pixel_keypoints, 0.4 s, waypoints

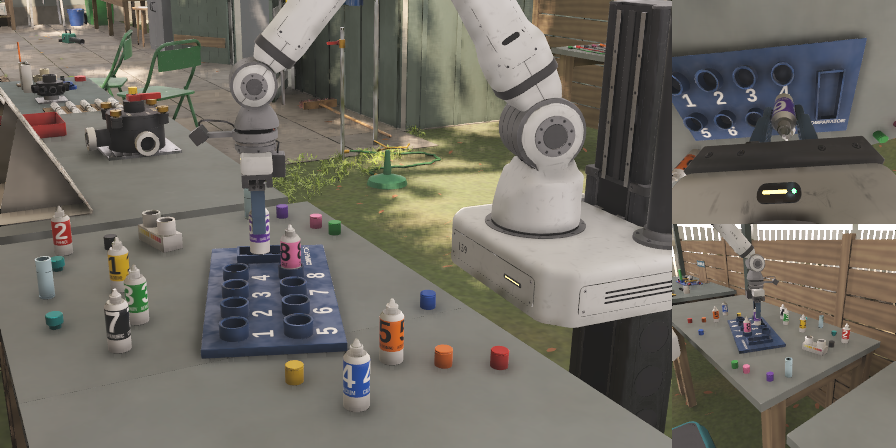R -123 -2 1370, 1 95 32, -10 -32 94, 31. Base. Camera 1383, -1 -95 -32

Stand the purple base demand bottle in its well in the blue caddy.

R444409430448534432446518431
